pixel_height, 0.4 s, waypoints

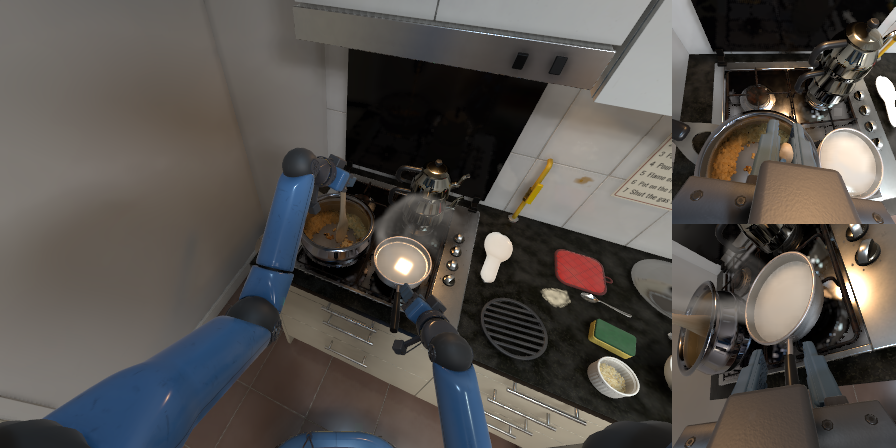R 197 710 355, -8 57 82, 76 56 -32, 42. L 33 544 616, 47 67 57, 77 0 -64, 14. Base. Head 0 50. Camera 911, 0 77 64, 100 0 0

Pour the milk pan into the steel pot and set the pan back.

R411294201 L344174367500500500487 B500500500 E501500
